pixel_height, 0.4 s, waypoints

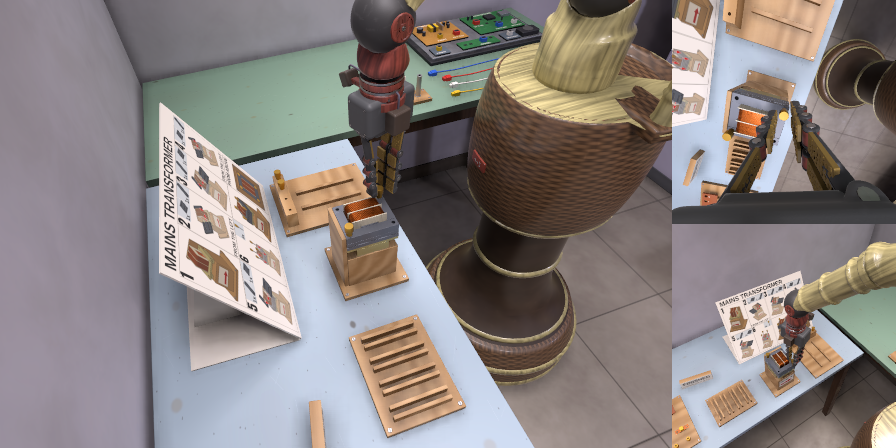R 48 496 554, 0 100 0, 80 0 60, 21. Base. Camera 680, -4 73 68, 100 6 0

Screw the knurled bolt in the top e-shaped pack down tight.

R378182181501389501500 B500500500
